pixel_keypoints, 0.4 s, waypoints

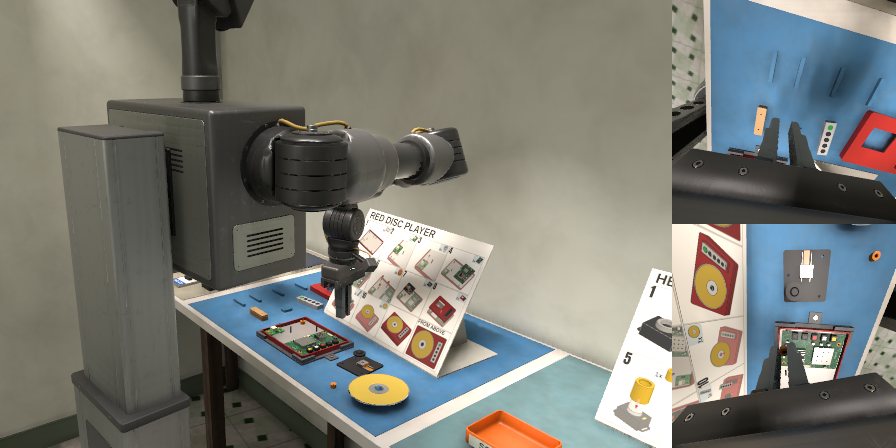R 16 199 1366, -1 97 25, -57 20 -80, 10. L -193 128 1582, -1 97 25, 79 -15 60, 14. Base. Camera 622, 1 -97 -25

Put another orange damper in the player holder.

R481554546485624541477626550 L425505500 B500500500
